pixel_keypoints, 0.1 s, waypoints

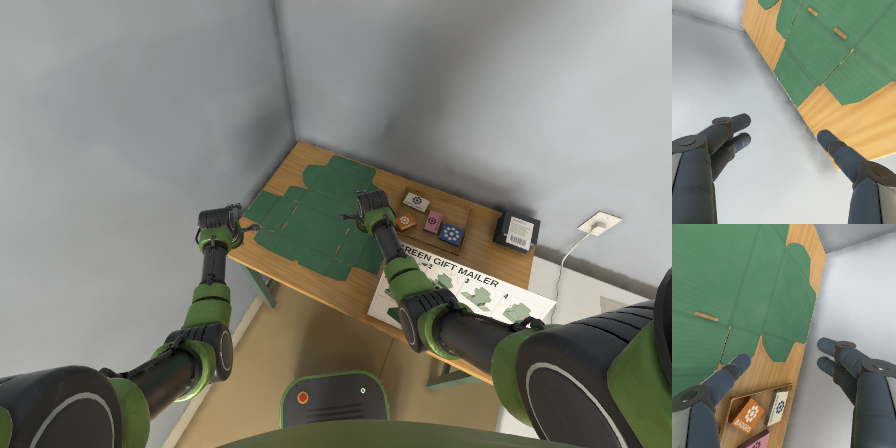R 85 -57 1061, -7 -33 94, -6 -94 -33, 73, tips 0 -46 146, 12 44 147, -12 44 147. L -326 -10 1032, -12 -32 94, 11 93 34, 72, tips 0 46 146, 12 -44 147, -12 -44 147. Base. Camera 1023, 0 -51 -86

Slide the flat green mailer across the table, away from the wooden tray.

R528489500523495502522451499t500500500i500500500m500500500 L394512502404513502398475502t500500500i500500500m500500500 B515540459
